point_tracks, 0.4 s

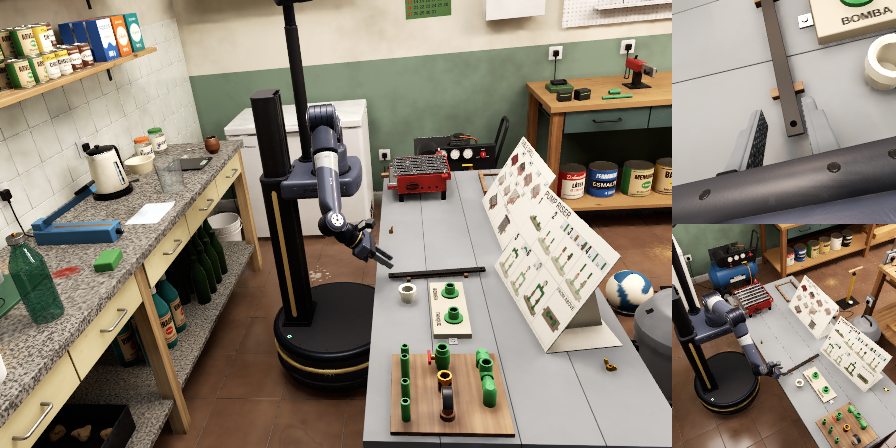R 168 118 1636, 81 54 24, -3 45 -89, 36. Base. Camera 914, -10 -89 -44
0: (357.7, 240.1, 1.607)
1: (387.3, 255.6, 1.661)
2: (388.5, 264.6, 1.611)
base: (0.000, 0.000, 0.000)

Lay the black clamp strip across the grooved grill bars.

0: (382.0, 240.3, 1.602)
1: (410.9, 255.9, 1.656)
2: (412.8, 264.9, 1.607)
